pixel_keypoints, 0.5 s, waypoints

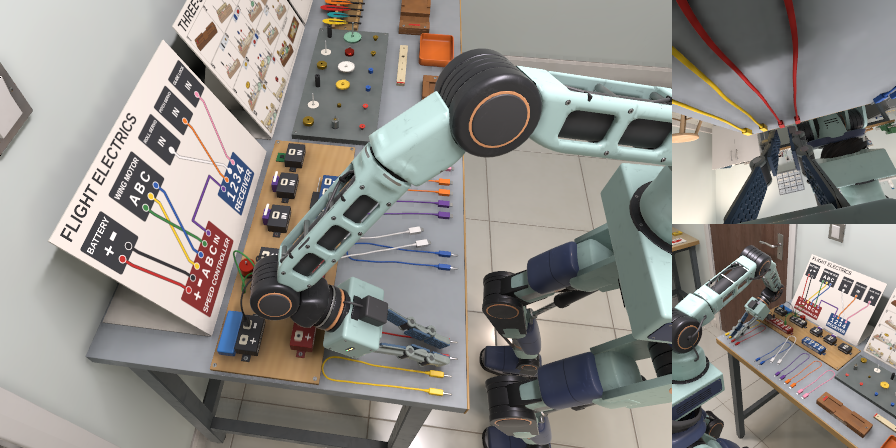R 155 196 752, 85 39 36, 14 -82 56, 17. Base. Camera 764, -1 -57 -82

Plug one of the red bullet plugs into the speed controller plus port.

R535653515596706515596673514 B500500500
